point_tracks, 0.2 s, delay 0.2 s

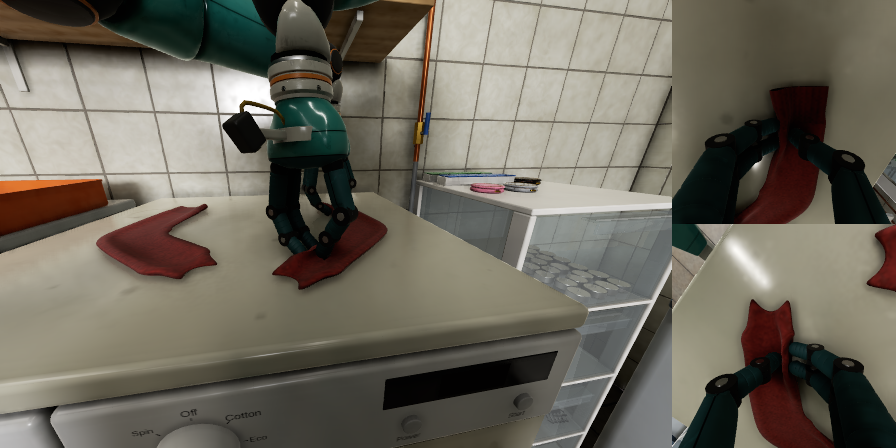R -25 23 260, 5 96 28, -86 -10 50, 7, tips 0 -11 146, 12 13 146, -12 13 147. L -10 -37 446, 7 94 33, 92 -19 34, 9, tips 0 13 146, 12 -13 146, -12 -13 146. Base. Head -10 18. Camera 119, 0 -95 -31
0: (304.4, 131.9, 0.226)
1: (323.6, 244.7, 0.253)
2: (304.6, 241.2, 0.266)
3: (0.000, -0.011, 0.146)
4: (0.012, 0.013, 0.146)
5: (-0.012, 0.013, 0.147)
10: (325.1, 140.2, 0.406)
11: (336.8, 203.2, 0.451)
12: (323.5, 205.5, 0.441)
13: (0.000, 0.013, 0.146)
14: (0.012, -0.013, 0.146)
15: (-0.012, -0.013, 0.146)
base: (0.000, 0.000, 0.000)
head: (-0.173, 0.313)

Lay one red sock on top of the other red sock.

0: (307.9, 132.9, 0.225)
1: (324.3, 245.5, 0.253)
2: (310.2, 243.0, 0.264)
3: (0.000, -0.003, 0.145)
4: (0.012, 0.006, 0.147)
5: (-0.012, 0.005, 0.147)
10: (327.4, 141.5, 0.407)
11: (337.1, 204.2, 0.452)
12: (327.9, 205.9, 0.445)
13: (0.000, 0.005, 0.145)
14: (0.012, -0.005, 0.147)
15: (-0.012, -0.005, 0.146)
